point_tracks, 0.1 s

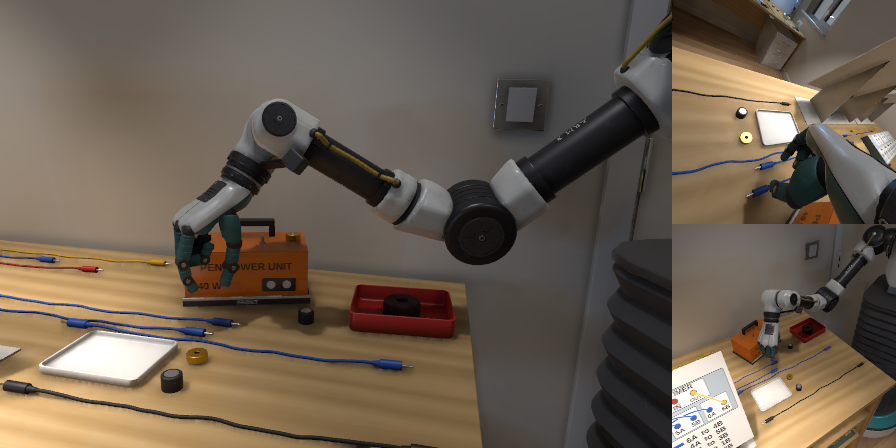R -175 77 691, -3 97 23, -81 12 -58, 18, tips 15 24 125, 15 70 125, 6 43 74, -10 41 66, -21 39 59. Base. Camera 1138, 3 -97 -23
0: (205.1, 193.2, 0.663)
1: (220.9, 276.8, 0.702)
2: (194.6, 281.7, 0.681)
3: (0.015, 0.024, 0.125)
4: (0.015, 0.070, 0.125)
5: (0.006, 0.043, 0.074)
6: (-0.010, 0.041, 0.066)
7: (-0.021, 0.039, 0.059)
base: (0.000, 0.000, 0.000)

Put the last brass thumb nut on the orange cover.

0: (202.4, 195.6, 0.646)
1: (217.7, 280.6, 0.687)
2: (192.8, 287.0, 0.661)
6: (-0.010, 0.041, 0.065)
